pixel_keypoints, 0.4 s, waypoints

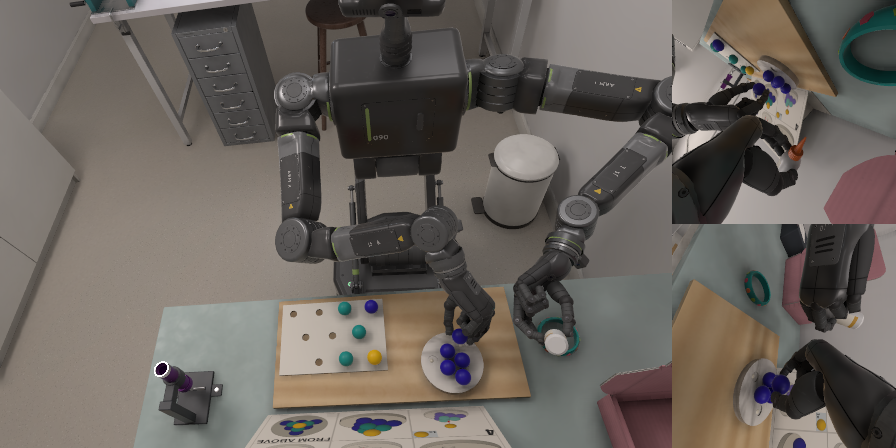R 239 210 849, -17 88 45, 86 35 -37, 14, tips 15 26 124, 15 66 125, 7 45 63, -10 43 56, -22 42 51. L 366 184 753, 0 77 -64, 85 -34 -41, 27, tips 15 -24 124, 23 -66 126, 7 -66 125, -10 -42 59, -21 -41 54. Base. Camera 930, -13 -56 -82

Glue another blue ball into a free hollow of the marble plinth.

R645592513621664509630671515t501511497i502488497m500499500r500500500l501500500 L692572500723656504703663496t501494499i499505499m500501501r500500500l500501500 B500500500
